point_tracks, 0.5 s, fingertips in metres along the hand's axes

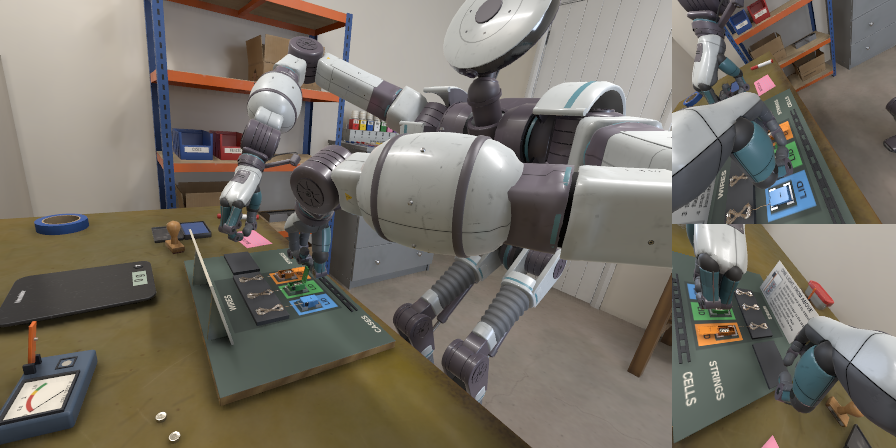R -225 33 775, -9 95 31, -31 27 -91, 3, tips 24 41 134, 27 76 135, 9 54 93. L -53 99 671, 3 93 37, 53 30 -79, 0, tips 24 -44 133, 28 -66 135, 8 -54 93. Base. Camera 357, 9 -95 -31
0: (240.8, 187.7, 0.737)
1: (243.4, 235.6, 0.785)
2: (237.9, 238.6, 0.764)
3 thumb: (0.024, 0.041, 0.134)
4 index: (0.027, 0.076, 0.135)
5 middle: (0.009, 0.054, 0.093)
10: (306.2, 216.7, 0.627)
11: (311.8, 273.1, 0.663)
12: (307.3, 269.0, 0.679)
13 thumb: (0.024, -0.044, 0.133)
14 index: (0.028, -0.066, 0.135)
15 middle: (0.008, -0.054, 0.093)
base: (0.000, 0.000, 0.000)

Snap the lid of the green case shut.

0: (240.8, 187.8, 0.737)
1: (243.4, 235.6, 0.785)
2: (238.0, 238.6, 0.764)
10: (294.7, 221.1, 0.617)
11: (294.2, 279.9, 0.646)
12: (289.9, 275.5, 0.662)
13 thumb: (0.024, -0.051, 0.133)
14 index: (0.028, -0.065, 0.135)
